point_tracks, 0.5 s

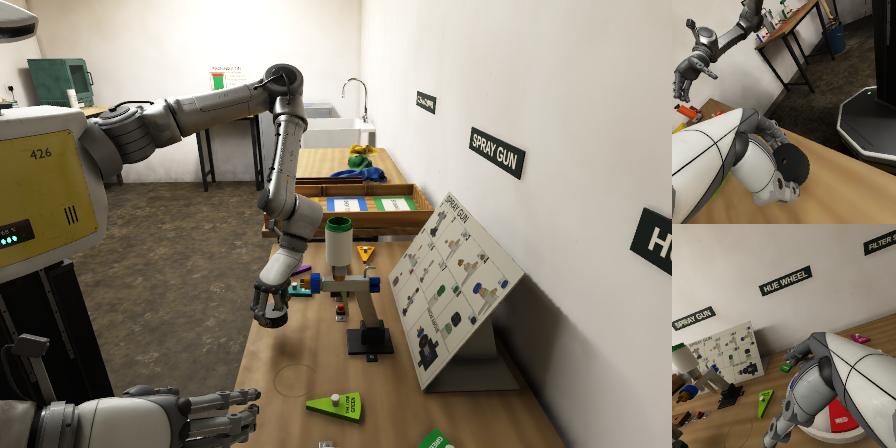R -163 220 490, 34 18 92, 94 0 -35, 104, tips 9 -10 133, 25 112 135, 6 113 135, -11 113 131. L -141 200 873, 1 92 40, 49 -35 80, 53, tips 13 -16 134, 26 -84 136, 6 -85 135, -11 -44 64. Base. Camera 596, -1 -92 -40
0: (128.8, 423.3, 0.380)
1: (169.6, 387.4, 0.512)
2: (249.1, 402.7, 0.469)
3: (0.009, -0.010, 0.133)
4: (0.025, 0.112, 0.135)
5: (0.006, 0.113, 0.135)
6: (-0.011, 0.113, 0.131)
10: (269.3, 264.9, 0.825)
11: (282.7, 302.7, 0.902)
12: (263.1, 319.8, 0.844)
13: (0.013, -0.016, 0.134)
14: (0.026, -0.084, 0.136)
15: (0.006, -0.085, 0.135)
16: (-0.011, -0.044, 0.064)
base: (0.000, 0.000, 0.000)

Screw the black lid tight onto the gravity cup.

0: (129.0, 421.8, 0.381)
1: (169.8, 386.5, 0.513)
2: (249.1, 401.7, 0.469)
5: (0.007, 0.113, 0.135)
10: (277.1, 201.7, 0.829)
11: (284.6, 245.2, 0.903)
12: (276.2, 256.9, 0.851)
13: (0.014, -0.034, 0.131)
14: (0.025, -0.074, 0.134)
15: (0.006, -0.076, 0.133)
16: (-0.011, -0.046, 0.061)
